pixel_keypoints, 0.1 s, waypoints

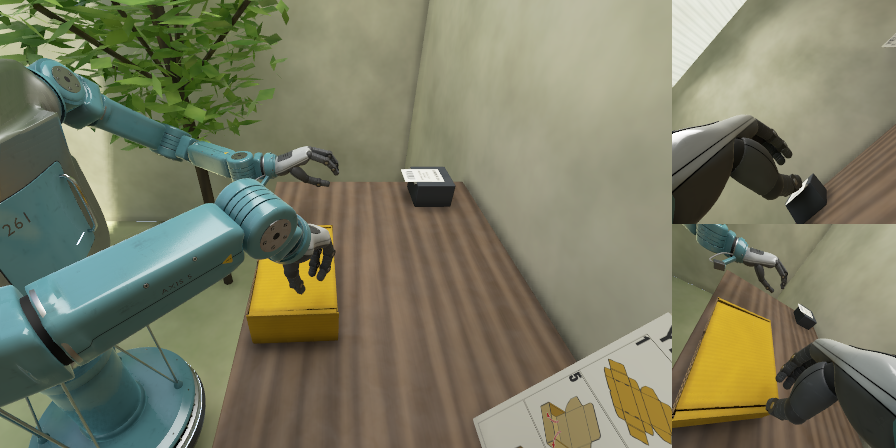R -46 91 553, -2 79 61, 53 -51 68, 26, tips 15 27 124, 21 67 125, 4 67 126. L -17 -121 851, 84 42 35, -55 67 51, 26, tips 15 -26 125, 21 -68 125, 5 -68 126. Base. Camera 562, 1 -80 -60

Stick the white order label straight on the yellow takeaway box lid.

R470496502463596499481568504t500500500i500500500m500499500 L452394501488441503499417499t499500500i500499500m500501499 B562500500
